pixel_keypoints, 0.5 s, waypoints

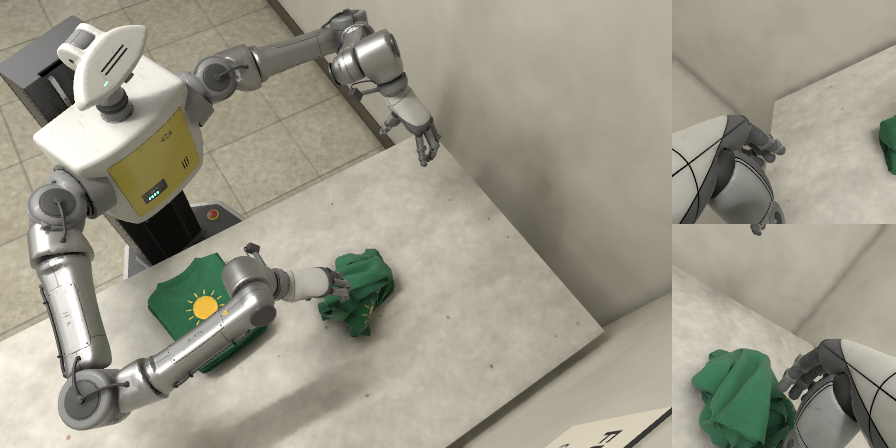R -29 154 1102, 22 42 88, 96 -24 -12, 62, tips 12 12 134, 25 90 136, 6 90 135, -11 91 131. L 157 -181 1119, -4 46 89, -81 -53 25, 104, tips 9 10 133, 25 -112 135, 7 -113 135, -11 -113 131. Base. Camera 1165, 3 -46 -89

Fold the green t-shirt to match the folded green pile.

R475588559483614554510601545t500502500i500498500m500497500r500497500 L575331500544363500589402500
